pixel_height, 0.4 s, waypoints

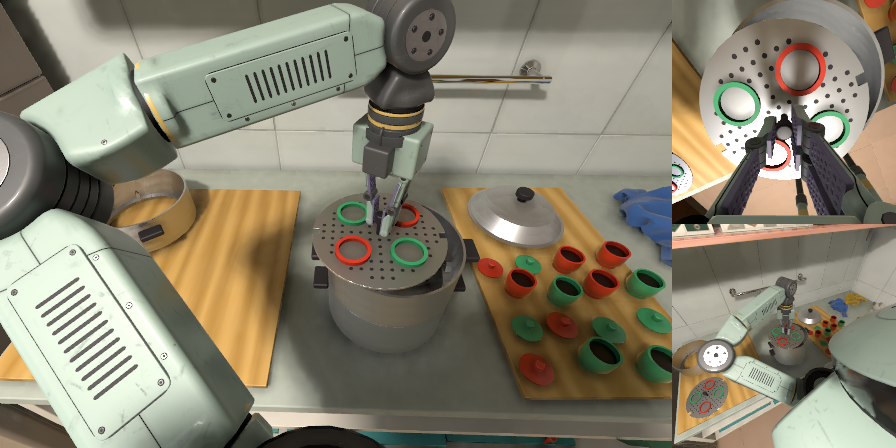R 68 321 355, 0 100 0, 86 0 -51, 15. Base. Camera 560, 0 69 72, 100 0 0

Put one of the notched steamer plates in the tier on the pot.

R400214234500498499485
